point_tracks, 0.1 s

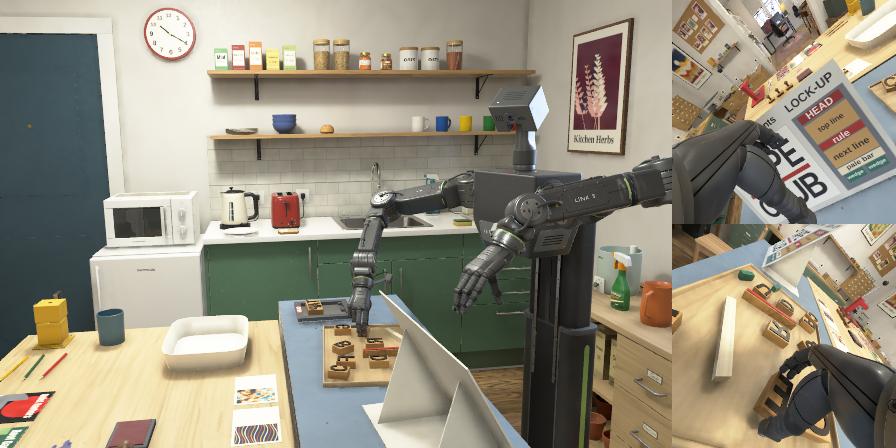R 84 309 1679, 2 99 16, -22 16 -96, 60, tips 12 3 105, 20 75 106, 5 75 105, -9 34 56, -18 33 50. L 280 156 1102, 1 99 17, 92 -8 38, 81, tips 13 10 103, 18 -89 104, 3 -90 105, -11 -90 102, -24 -88 86. Base. Camera 610, -1 -99 -16
0: (362.7, 287.6, 1.660)
1: (365.3, 321.9, 1.718)
2: (360.7, 331.0, 1.641)
3: (0.012, 0.003, 0.105)
4: (0.020, 0.075, 0.106)
5: (0.005, 0.075, 0.105)
6: (-0.009, 0.034, 0.056)
7: (-0.018, 0.033, 0.050)
10: (479.3, 242.4, 1.081)
11: (498.3, 299.0, 1.121)
12: (456.0, 305.7, 1.083)
13: (0.013, 0.010, 0.103)
14: (0.018, -0.089, 0.104)
15: (0.003, -0.090, 0.105)
16: (-0.011, -0.090, 0.102)
17: (-0.024, -0.088, 0.086)
base: (0.000, 0.000, 0.000)

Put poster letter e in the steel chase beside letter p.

0: (362.6, 288.1, 1.660)
1: (365.0, 323.0, 1.713)
2: (360.9, 330.9, 1.646)
3: (0.012, 0.010, 0.105)
4: (0.020, 0.068, 0.106)
5: (0.005, 0.070, 0.105)
6: (-0.009, 0.034, 0.055)
7: (-0.017, 0.033, 0.050)
10: (479.2, 242.5, 1.081)
11: (498.3, 299.1, 1.120)
12: (455.9, 305.8, 1.082)
